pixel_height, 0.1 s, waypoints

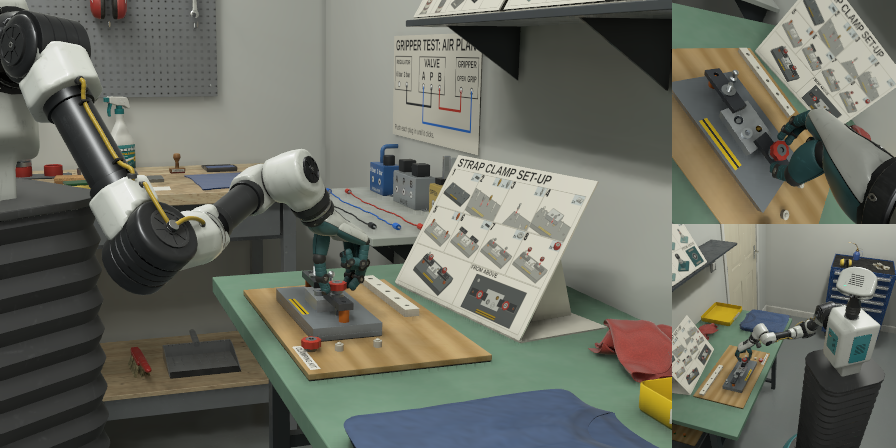R 5 388 1457, 0 100 -1, 77 1 63, 36, tips 15 21 125, 24 73 126, 7 72 125, -10 41 64, -21 39 57. Base. Camera 481, 0 19 98, 100 0 0

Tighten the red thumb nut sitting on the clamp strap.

R337282093501402502499t500500500i500500500m500501500r500500501l500500502 B500500500
